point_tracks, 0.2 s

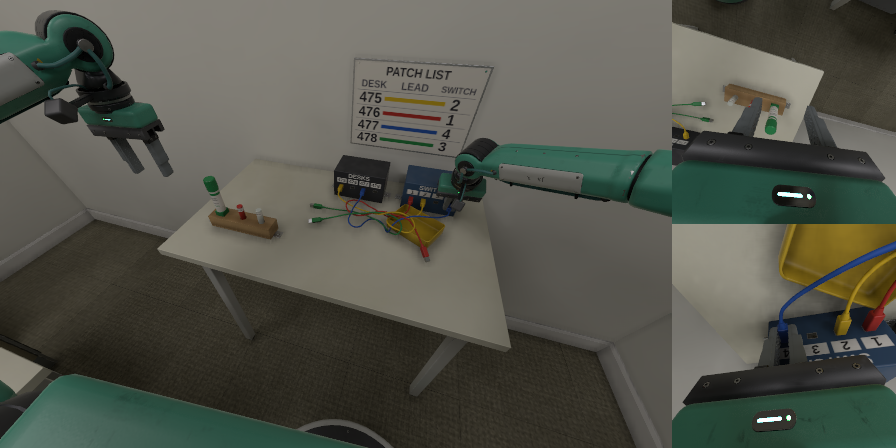R 343 -54 748, 11 45 89, -96 -19 21, 12. L -377 -114 506, 1 72 69, -98 -12 15, 59. Camera 530, 0 -72 -69
0: (462.6, 181.1, 0.641)
1: (454.4, 206.1, 0.744)
2: (443.1, 204.2, 0.751)
10: (113.2, 105.0, 0.423)
11: (133.5, 165.2, 0.512)
12: (167.3, 168.7, 0.500)

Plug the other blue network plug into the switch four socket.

0: (462.5, 181.3, 0.641)
1: (452.1, 205.8, 0.745)
2: (445.1, 204.7, 0.750)
10: (112.9, 105.0, 0.423)
11: (133.3, 165.2, 0.511)
12: (167.1, 168.8, 0.500)
